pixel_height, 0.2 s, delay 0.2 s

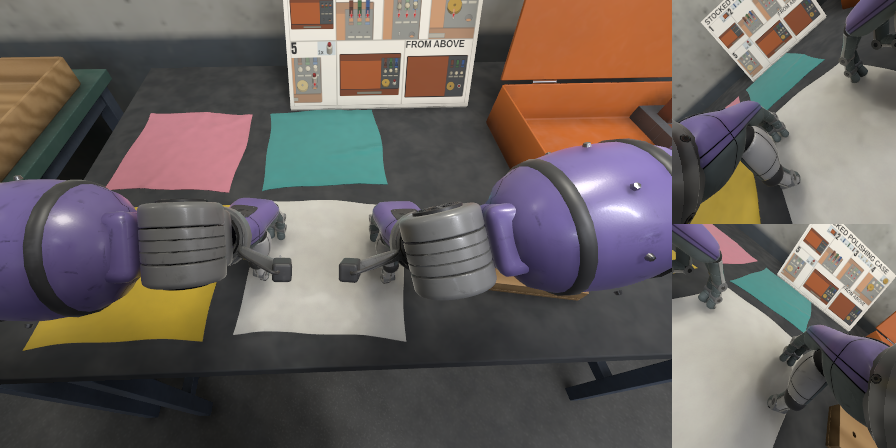R 72 420 246, -1 100 2, -5 -2 100, 57, tips 15 11 124, 23 83 125, 7 83 125, -10 40 66. L -103 420 251, 0 100 2, -12 2 -99, 57, tips 14 -11 125, 24 -83 126, 7 -83 125, -10 -40 66. Base. Head 0 54. Camera 441, 0 81 59, 100 0 0

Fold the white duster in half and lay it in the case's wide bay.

R381254019500500500501t500500500i500500500m500500501r500500500 L269252018500500500501t500500500i500500500m500500500r500500500 B500500500 E500500
